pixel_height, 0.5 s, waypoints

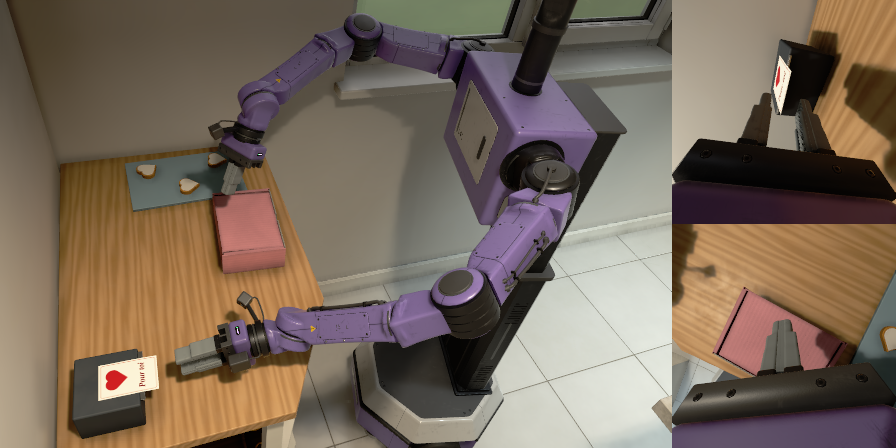R -159 805 946, -28 89 -37, -80 0 60, 0. L -183 885 543, -94 17 -29, 16 98 8, 31. Base. Camera 971, 7 68 73, 99 -11 0

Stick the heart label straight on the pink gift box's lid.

R228187166500500500502 L182364078496501503500 B500500500
